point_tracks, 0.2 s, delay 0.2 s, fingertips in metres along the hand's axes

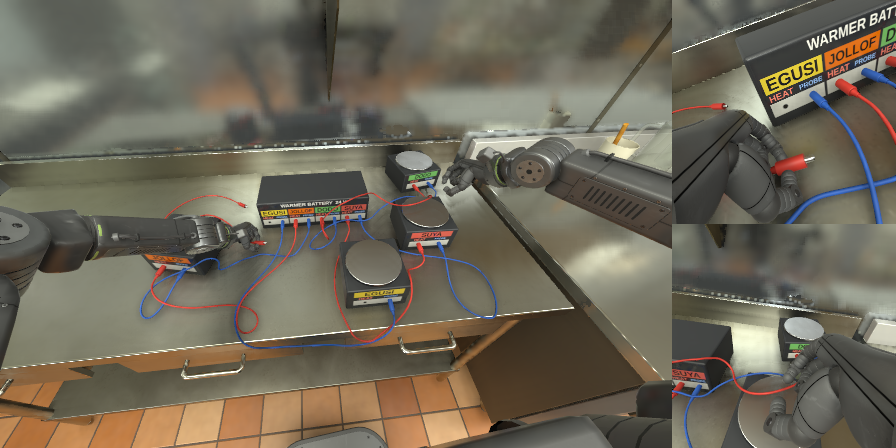R 262 -89 591, -53 51 67, 17 -71 68, 9, tips 14 24 91, 15 55 92, 5 37 63, -8 34 55, -18 33 49. L -231 61 721, 40 61 68, 10 71 -70, 3, tips 15 -27 90, 15 -48 91, 5 -37 54, -8 -34 49, -18 -34 43. Base. Head -10 45. Camera 566, 0 -71 -71
0: (489.3, 151.9, 0.510)
1: (442.9, 190.5, 0.581)
2: (441.3, 183.3, 0.600)
3 thumb: (0.014, 0.024, 0.091)
4 index: (0.015, 0.055, 0.092)
5 middle: (0.005, 0.037, 0.063)
6 ring: (-0.008, 0.034, 0.055)
7 little: (-0.018, 0.033, 0.049)
10: (229.7, 218.2, 0.639)
11: (257.3, 246.4, 0.713)
12: (258.2, 240.6, 0.729)
13 thumb: (0.015, -0.027, 0.090)
14 index: (0.015, -0.048, 0.091)
15 middle: (0.005, -0.037, 0.054)
16 ring: (-0.008, -0.034, 0.049)
17 little: (-0.018, -0.034, 0.043)
base: (0.000, 0.000, 0.000)
head: (-0.175, 0.784)

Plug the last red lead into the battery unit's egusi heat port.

0: (489.4, 151.8, 0.510)
1: (443.0, 190.5, 0.581)
2: (441.5, 183.3, 0.600)
3 thumb: (0.015, 0.024, 0.090)
4 index: (0.014, 0.054, 0.092)
7 little: (-0.018, 0.034, 0.049)
10: (226.7, 211.6, 0.622)
11: (255.3, 240.9, 0.697)
12: (256.2, 235.7, 0.711)
13 thumb: (0.015, -0.035, 0.087)
14 index: (0.017, -0.040, 0.087)
15 middle: (0.005, -0.038, 0.053)
16 ring: (-0.008, -0.034, 0.048)
17 little: (-0.018, -0.035, 0.043)
